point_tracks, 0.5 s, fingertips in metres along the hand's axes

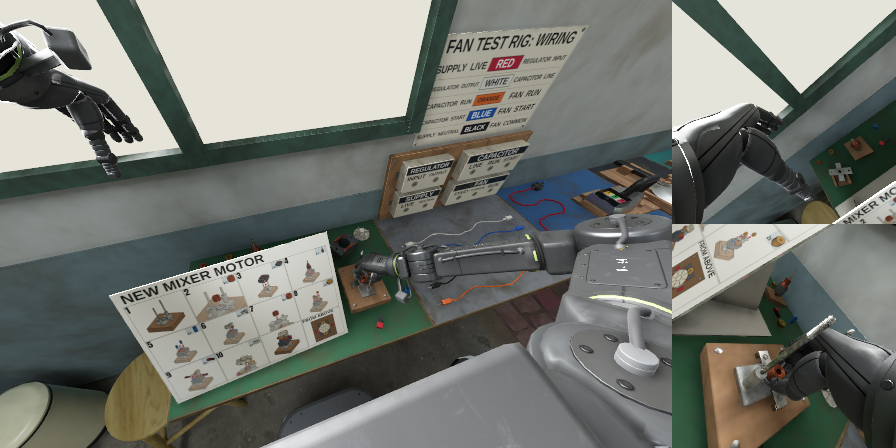R 85 158 661, -15 60 79, -85 -49 20, 13, tips 13 26 104, 20 53 106, 5 50 105, -9 36 47, -18 35 43. L -306 -105 323, 0 67 75, 31 71 -63, 81, tips 13 10 103, 18 -89 104, 3 -90 105, -11 -90 102, -24 -88 86. Base. Camera 1459, 0 -66 -75
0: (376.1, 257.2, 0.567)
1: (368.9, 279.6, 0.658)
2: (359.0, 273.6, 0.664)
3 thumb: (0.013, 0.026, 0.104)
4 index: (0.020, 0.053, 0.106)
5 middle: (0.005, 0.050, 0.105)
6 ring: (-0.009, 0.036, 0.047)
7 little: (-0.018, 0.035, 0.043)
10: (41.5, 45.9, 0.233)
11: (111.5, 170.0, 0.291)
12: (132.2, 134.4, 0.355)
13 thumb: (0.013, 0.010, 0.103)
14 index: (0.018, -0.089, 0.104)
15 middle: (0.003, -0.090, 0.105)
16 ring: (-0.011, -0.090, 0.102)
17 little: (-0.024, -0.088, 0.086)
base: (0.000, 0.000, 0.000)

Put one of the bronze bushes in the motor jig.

0: (376.1, 257.1, 0.568)
1: (370.9, 280.6, 0.657)
2: (357.1, 272.2, 0.667)
3 thumb: (0.013, 0.019, 0.104)
4 index: (0.020, 0.060, 0.106)
5 middle: (0.005, 0.058, 0.105)
6 ring: (-0.009, 0.035, 0.049)
7 little: (-0.018, 0.034, 0.045)
10: (41.8, 45.8, 0.233)
11: (111.8, 169.9, 0.291)
12: (132.3, 134.3, 0.355)
